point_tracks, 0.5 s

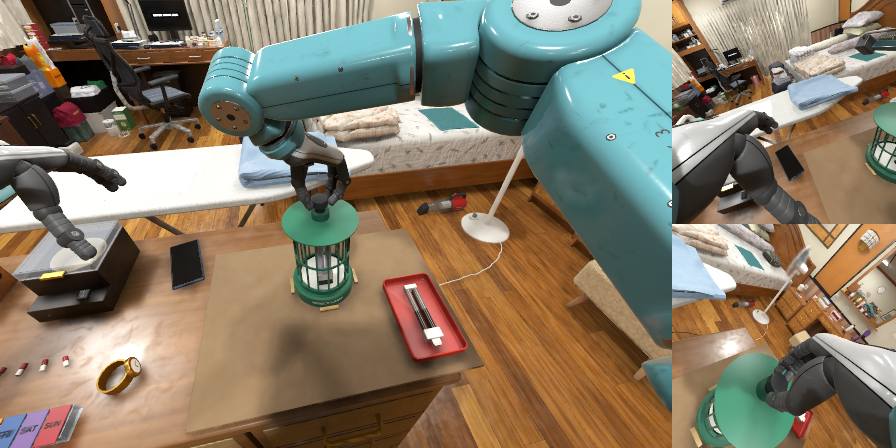R -28 -44 480, 0 74 67, 85 -35 39, 25, tips 15 26 124, 24 67 126, 6 65 125. L -304 -12 364, 37 60 71, 34 63 -70, 96, tips 14 27 114, 21 -121 115, 4 -122 116. Base. Head -17 42. Camera 535, 0 -75 -67
0: (316.1, 132.5, 0.399)
1: (307.7, 202.2, 0.471)
2: (329.9, 194.1, 0.489)
3: (0.015, 0.026, 0.124)
4: (0.024, 0.067, 0.126)
5: (0.006, 0.065, 0.125)
10: (-6.0, 141.0, 0.278)
11: (95.5, 243.4, 0.323)
12: (117.1, 190.2, 0.404)
13: (0.014, 0.027, 0.114)
14: (0.021, -0.121, 0.115)
15: (0.004, -0.122, 0.116)
base: (0.000, 0.000, 0.000)
head: (-0.304, 0.729)

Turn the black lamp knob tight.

0: (316.1, 132.5, 0.401)
1: (317.5, 208.3, 0.459)
2: (320.8, 189.2, 0.502)
3: (0.014, 0.020, 0.124)
4: (0.024, 0.073, 0.126)
5: (0.006, 0.072, 0.125)
10: (-5.2, 141.1, 0.279)
11: (96.0, 243.1, 0.324)
12: (117.4, 190.2, 0.405)
13: (0.015, 0.027, 0.114)
14: (0.021, -0.120, 0.115)
head: (-0.303, 0.729)
